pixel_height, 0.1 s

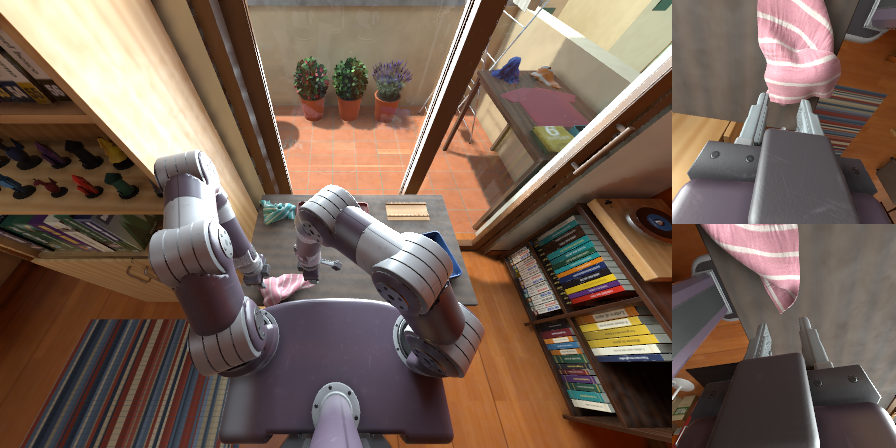R -80 809 289, 1 100 -1, 0 1 100, 39. L -268 808 272, 0 100 1, 0 1 -100, 39. Base. Head 0 57. Camera 893, 0 84 54, 100 0 0

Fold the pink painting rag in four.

R312275068 L262279085 B500500500 E499500
